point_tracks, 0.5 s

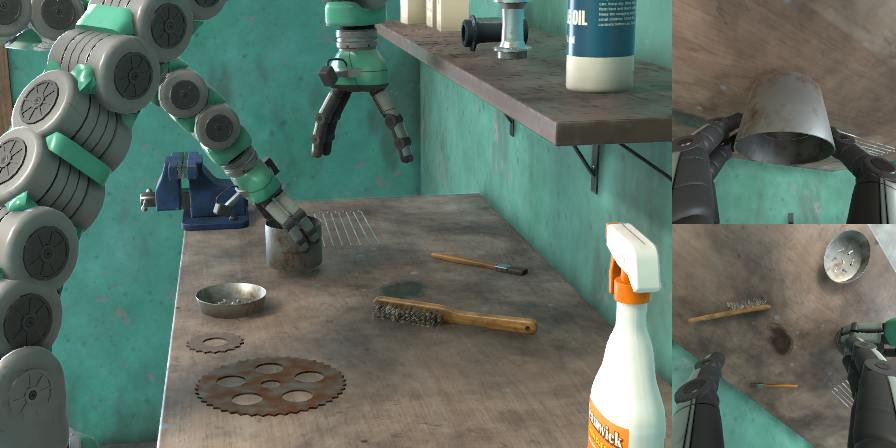R 38 -109 1646, 5 97 23, -82 -9 57, 126, tips 0 -75 146, 12 74 146, -12 74 147. L -71 15 1845, 51 72 47, -49 -21 85, 84, tips 0 52 145, 12 -50 147, -12 -49 147. Camera 1423, -2 -97 -25
0: (357.4, 66.7, 1.618)
1: (403.5, 151.5, 1.604)
2: (321.0, 145.9, 1.687)
3: (0.000, -0.075, 0.146)
4: (0.012, 0.074, 0.146)
5: (-0.012, 0.074, 0.147)
10: (252.2, 177.9, 1.789)
11: (277.6, 225.4, 1.889)
12: (306.3, 239.1, 1.800)
13: (0.000, 0.052, 0.145)
14: (0.012, -0.050, 0.147)
15: (-0.012, -0.049, 0.147)

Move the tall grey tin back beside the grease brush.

3: (0.000, -0.076, 0.145)
4: (0.012, 0.074, 0.147)
10: (274.2, 168.7, 1.801)
11: (300.2, 217.3, 1.895)
12: (325.5, 228.6, 1.819)
13: (0.000, 0.026, 0.143)
14: (0.012, -0.027, 0.145)
15: (-0.012, -0.030, 0.145)
